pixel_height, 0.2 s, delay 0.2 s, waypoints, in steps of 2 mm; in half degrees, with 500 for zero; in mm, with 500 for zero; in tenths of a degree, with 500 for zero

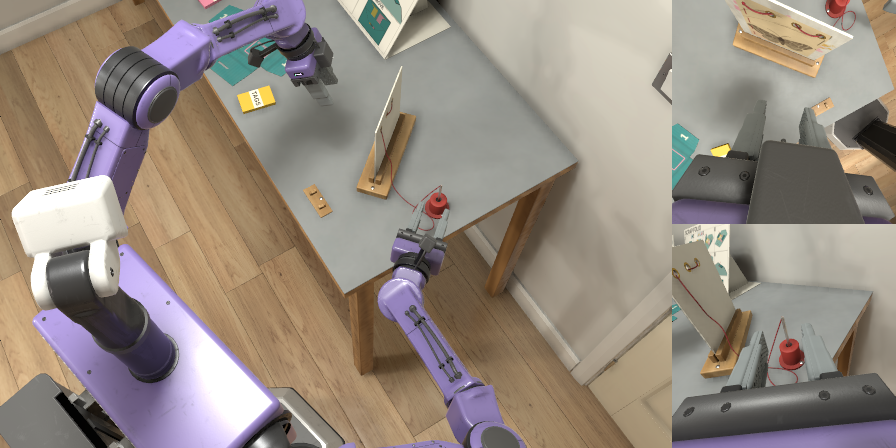R 134 1229 630, 34 18 92, 94 1 -34, 40. L -67 1101 841, 34 94 -6, -16 0 -99, 41. Base. Camera 2162, -4 89 45, 100 4 0

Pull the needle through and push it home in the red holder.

R430215476501500499500 L326089530500501500500 B501500501
